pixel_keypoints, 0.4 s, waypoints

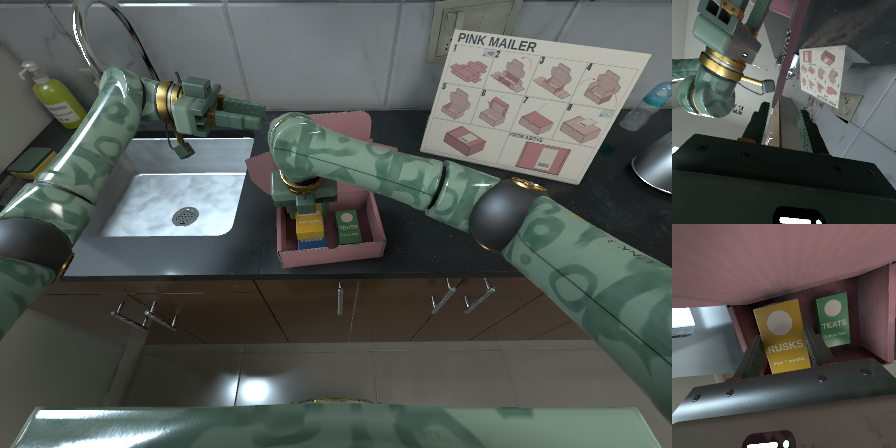R -57 -27 580, -2 40 92, 99 -10 6, 53. L -142 -193 500, 99 11 13, -2 -72 69, 40. Base. Head 0 54. Camera 1406, 0 -58 -81

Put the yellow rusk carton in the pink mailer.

R470457569453499556493494557 L350322500423329496417350504 B499500500 E500500
